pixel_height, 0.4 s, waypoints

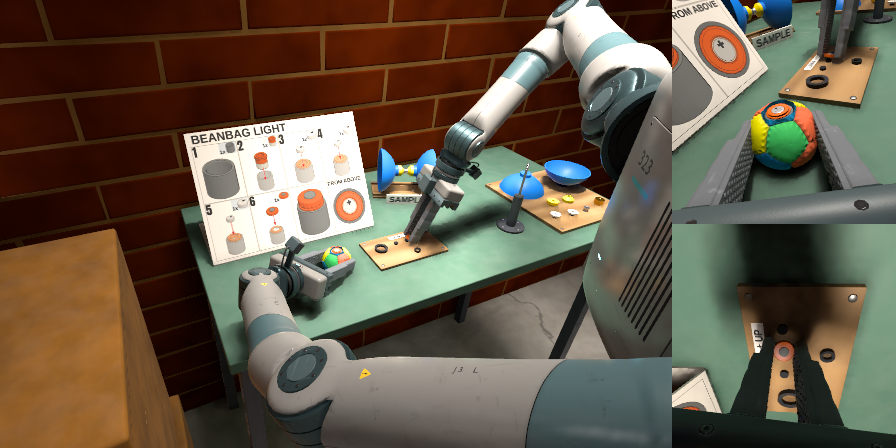R 201 592 864, -35 94 -7, 27 3 -96, 20. L 17 596 766, 56 31 77, 81 0 -59, 56. Base. Camera 616, 1 55 84, 100 -2 0

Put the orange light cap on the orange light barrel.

R411225052502488499491 L337258020500500500498 B500500500
